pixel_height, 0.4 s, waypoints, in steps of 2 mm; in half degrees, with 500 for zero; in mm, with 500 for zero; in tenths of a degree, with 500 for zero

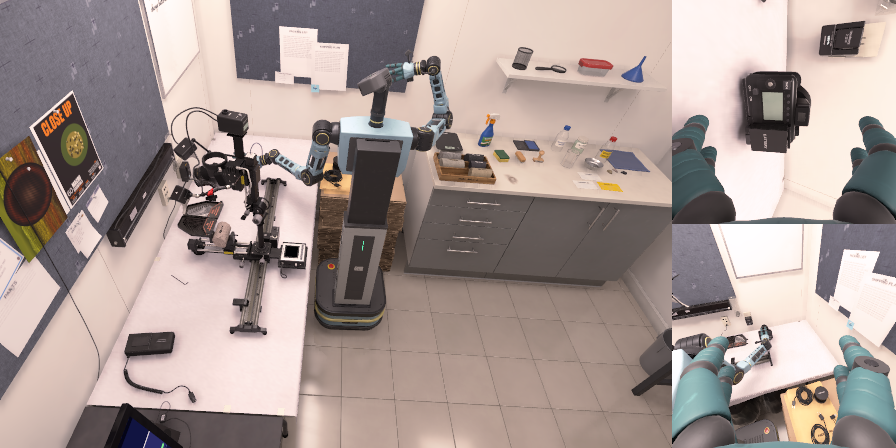R 309 757 1884, -91 34 23, 26 7 96, 112, tips 19 -66 131, 19 66 131, -19 66 131, -19 -66 131. L -439 1348 1860, -92 39 1, -39 -92 0, 112, tips 19 81 122, 19 -81 121, -19 -81 121, -19 81 121. Base. Camera 1461, 6 68 73, 100 -8 0

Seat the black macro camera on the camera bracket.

R386073352500500500500 L236168048500500500500t500491506i500509506m500509506r500491506 B500500500
